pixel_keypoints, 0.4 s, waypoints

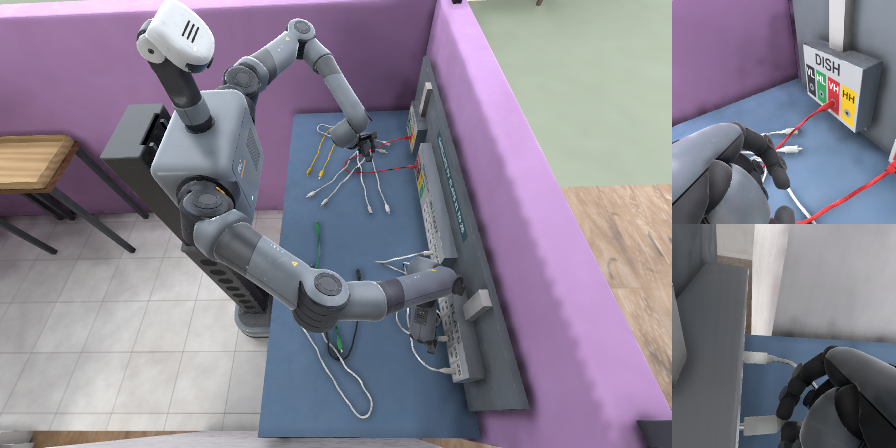R 277 327 865, 42 60 68, -44 79 -43, 0, tips 14 41 107, 25 55 109, 6 45 63, -14 43 56. L 134 -257 1154, 43 58 69, -12 79 -60, 6, tips 18 -31 107, 25 -62 109, 6 -44 75, -13 -40 67. Base. Camera 984, -4 -53 -85

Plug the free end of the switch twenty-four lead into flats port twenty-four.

R593640501603660501601670501t505513492i499486491m500500500r500499501 L523360502534403499534393505t500500500i500500501m500500500r500500500 B500500500
